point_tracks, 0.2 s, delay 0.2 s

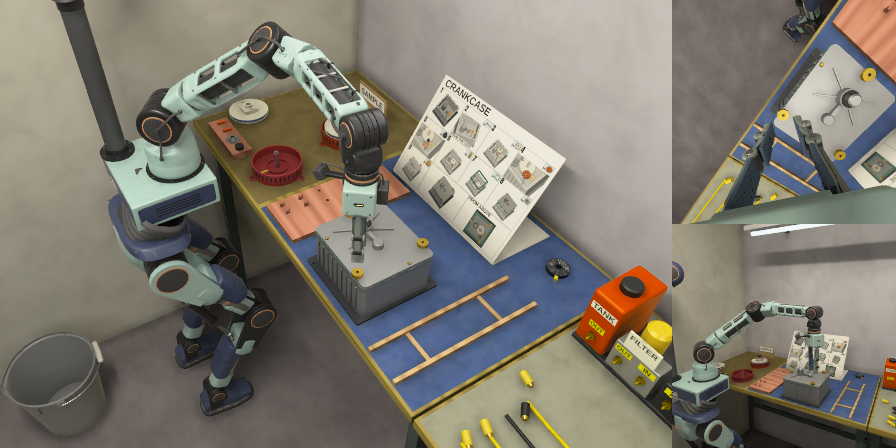R 46 44 1189, 0 72 69, 13 -68 72, 35. Base. Camera 1061, 0 -72 -70
0: (359.7, 200.1, 1.106)
1: (356.5, 254.4, 1.169)
2: (359.3, 235.0, 1.209)
base: (0.000, 0.000, 0.000)

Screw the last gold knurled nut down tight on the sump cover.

0: (360.1, 191.2, 1.089)
1: (356.8, 246.5, 1.153)
2: (359.6, 226.9, 1.193)
